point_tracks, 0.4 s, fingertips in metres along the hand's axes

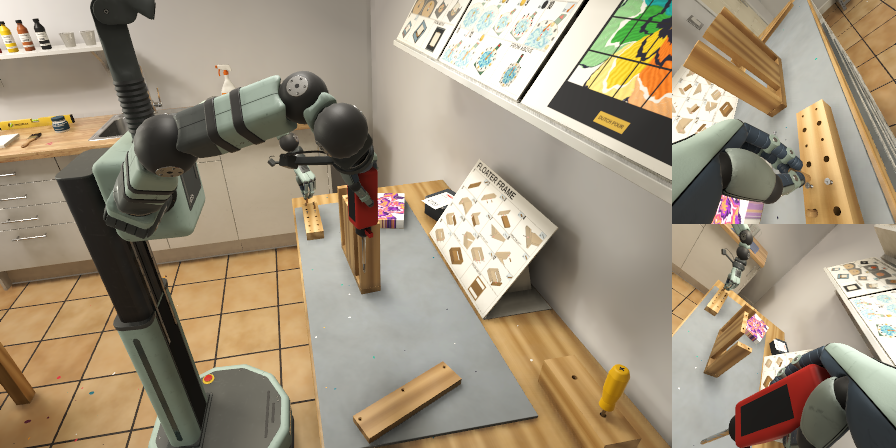R 34 -50 729, 9 76 64, 25 -64 73, 25, tips -17 18 96, 18 51 103, 6 61 105, -12 60 102. L -109 -103 1518, 6 85 52, -60 -38 70, 1, tips 13 -33 104, 20 -45 105, 6 -48 105, -8 -34 51. Base. Camera 816, -7 -85 -53
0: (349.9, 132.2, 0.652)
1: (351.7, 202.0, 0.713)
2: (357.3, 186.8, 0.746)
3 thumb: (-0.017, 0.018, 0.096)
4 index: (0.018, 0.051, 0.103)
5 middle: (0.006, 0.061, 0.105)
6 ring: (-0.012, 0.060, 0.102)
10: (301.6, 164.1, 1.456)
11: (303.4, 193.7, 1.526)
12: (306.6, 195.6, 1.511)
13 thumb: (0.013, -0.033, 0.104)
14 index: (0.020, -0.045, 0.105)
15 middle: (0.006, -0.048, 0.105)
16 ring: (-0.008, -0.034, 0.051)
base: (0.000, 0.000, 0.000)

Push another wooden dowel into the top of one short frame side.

0: (349.8, 132.0, 0.651)
1: (352.6, 199.2, 0.717)
2: (356.3, 189.0, 0.739)
3 thumb: (0.008, 0.064, 0.078)
4 index: (0.016, 0.031, 0.093)
5 middle: (0.005, 0.045, 0.099)
6 ring: (-0.010, 0.051, 0.099)
10: (305.0, 163.6, 1.375)
11: (306.9, 194.8, 1.445)
12: (310.2, 196.8, 1.431)
13 thumb: (0.013, -0.035, 0.104)
14 index: (0.019, -0.044, 0.104)
15 middle: (0.005, -0.046, 0.104)
